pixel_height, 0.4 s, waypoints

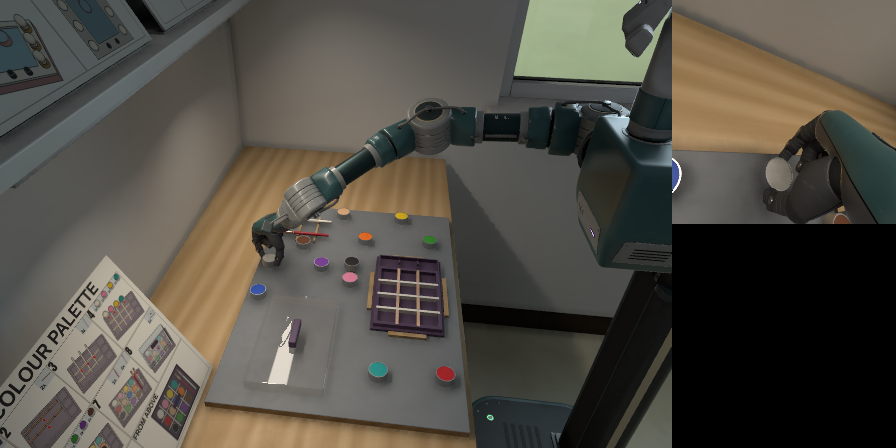R -151 762 951, 0 100 0, -80 0 60, 19, tips 16 22 125, 15 70 126, 6 43 75, -10 40 66, -22 39 60. Base. Camera 798, 1 57 82, 100 -1 0

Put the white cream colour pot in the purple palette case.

R269255036500500500483t501518495i502483495m500500497r500500497l501500497 B500500500
